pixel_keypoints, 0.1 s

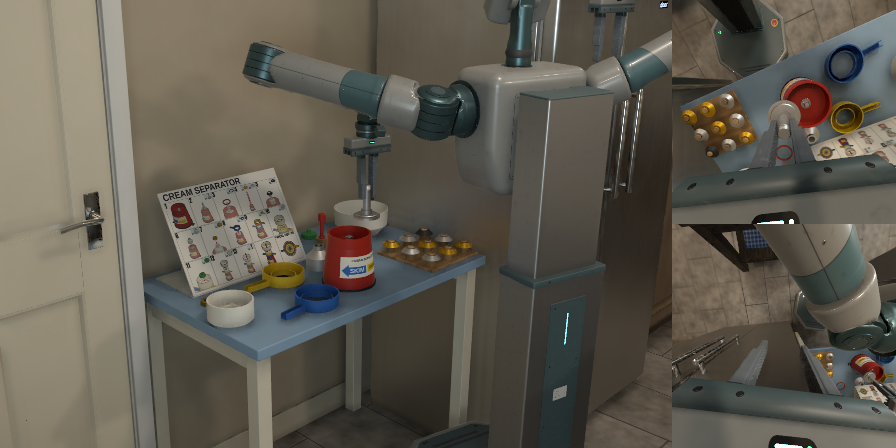R 744 -461 2226, 0 95 31, -86 15 -48, 60. L 87 -86 2286, 0 95 31, -86 16 -48, 21. Base. Camera 883, 0 -95 -32

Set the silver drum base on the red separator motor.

R772182499777248500757250500 L515406489510470490520466488 B500500500
